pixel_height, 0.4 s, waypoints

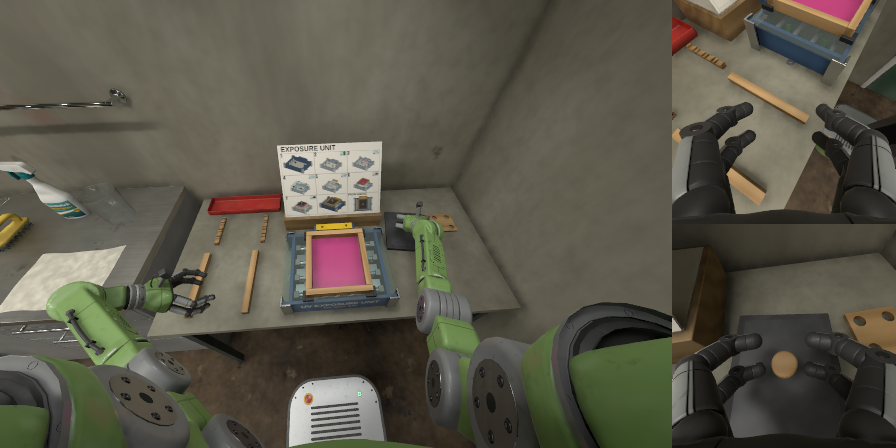R 320 755 637, 7 64 76, 100 0 -9, 42, tips 18 -29 131, 18 29 131, -18 29 131, -18 -29 131. L -405 662 275, 58 71 40, 57 0 -82, 70, tips 19 43 147, 18 -43 146, -18 -43 146, -18 43 146. Base. Camera 832, 0 78 63, 100 0 0

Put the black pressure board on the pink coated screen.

R406221047500500500501i500500500m500500500r500500500 L203289170500500500501t500500500i500500500m500500500r500501500 B500500500
